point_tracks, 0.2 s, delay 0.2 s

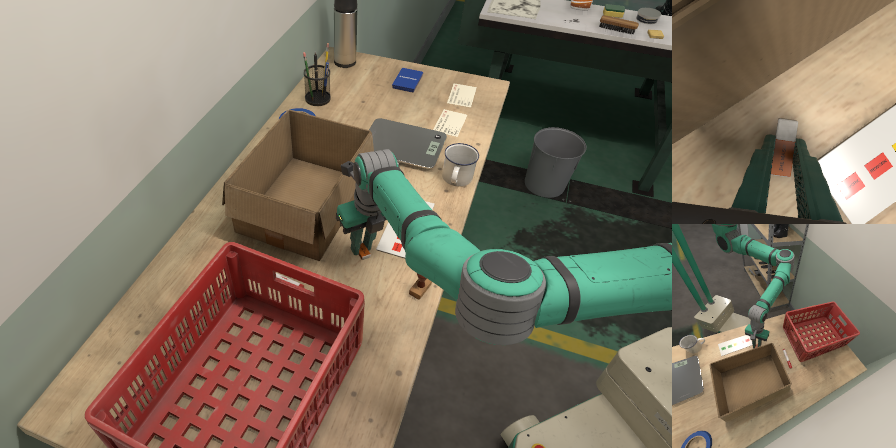R 59 52 1245, -7 57 82, 91 -31 28, 21. Camera 953, 0 -69 -72
0: (366.1, 215.8, 1.147)
1: (352.3, 248.2, 1.239)
2: (367.9, 242.7, 1.251)

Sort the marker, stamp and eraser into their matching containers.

0: (368.5, 203.1, 1.127)
1: (358.7, 236.1, 1.222)
2: (366.5, 233.2, 1.228)
